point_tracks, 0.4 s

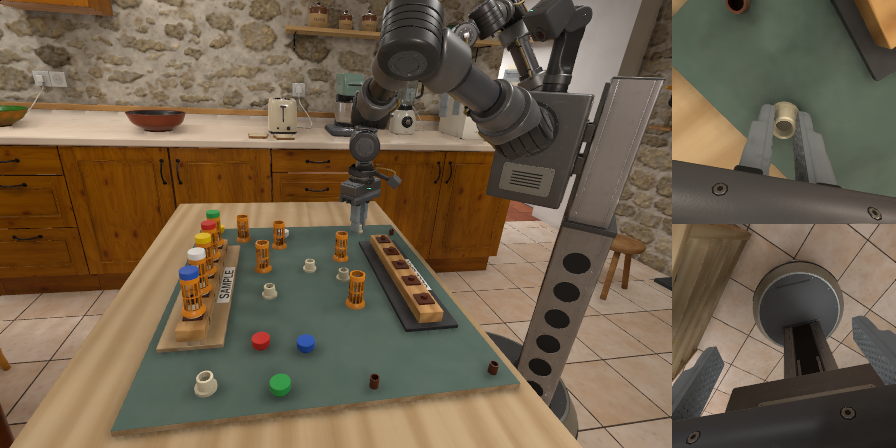R 358 -352 1096, -5 92 38, 58 -29 76, 110. L 57 5 902, -5 92 38, -64 27 -72, 17. Base. Camera 1222, 5 -92 -38
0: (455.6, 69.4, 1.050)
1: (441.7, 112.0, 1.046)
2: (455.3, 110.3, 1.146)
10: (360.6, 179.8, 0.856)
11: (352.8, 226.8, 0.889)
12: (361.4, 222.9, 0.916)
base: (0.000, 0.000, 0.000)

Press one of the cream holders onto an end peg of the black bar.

10: (363.7, 173.9, 0.838)
11: (357.7, 221.1, 0.877)
12: (362.3, 219.1, 0.891)
